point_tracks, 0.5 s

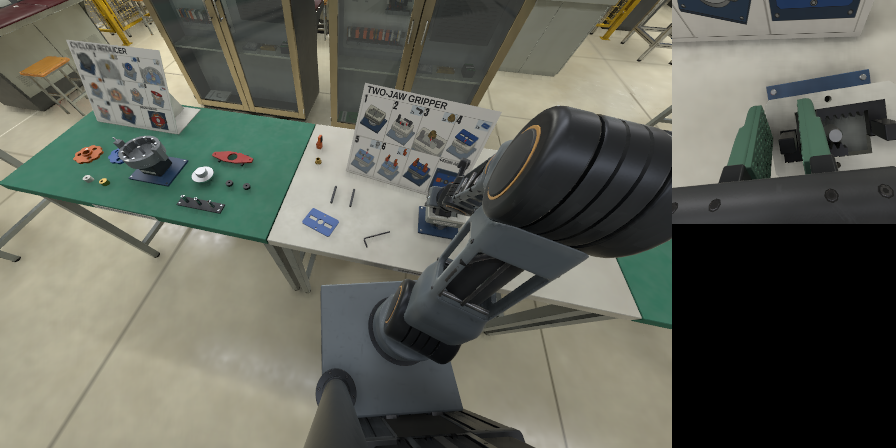R 313 -71 692, 13 -5 99, 97 19 -12, 25. Base. Camera 661, 0 -51 -86
0: (451.4, 197.4, 0.573)
1: (429.1, 198.6, 0.694)
2: (444.0, 201.2, 0.689)
base: (0.000, 0.000, 0.000)

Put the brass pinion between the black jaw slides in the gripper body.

0: (453.9, 193.3, 0.559)
1: (430.6, 195.1, 0.680)
2: (445.7, 197.7, 0.675)
